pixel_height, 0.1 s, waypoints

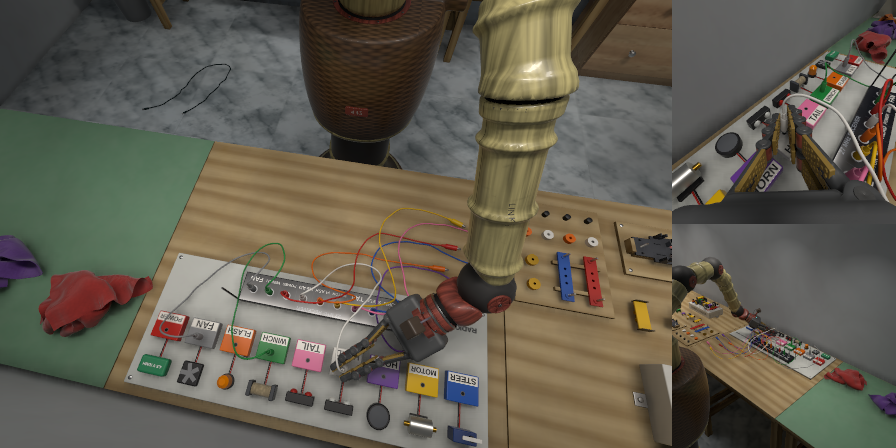R 12 613 1, -76 50 -41, -48 -2 88, 10. Base. Camera 680, -1 91 42, 100 1 0

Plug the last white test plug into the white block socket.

R347365059500500500490 B500500500
